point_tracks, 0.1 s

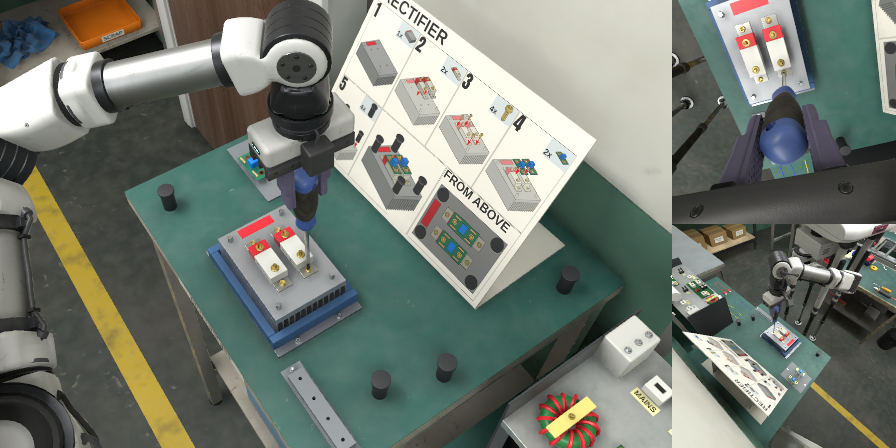R -38 -41 861, -1 59 80, 86 -41 31, 33. Base. Camera 906, 0 -60 -80
0: (300.4, 119.3, 0.765)
1: (284.3, 198.2, 0.853)
2: (322.2, 181.0, 0.869)
base: (0.000, 0.000, 0.000)

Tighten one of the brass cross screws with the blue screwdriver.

0: (301.4, 119.3, 0.767)
1: (286.5, 189.8, 0.863)
2: (322.5, 189.7, 0.864)
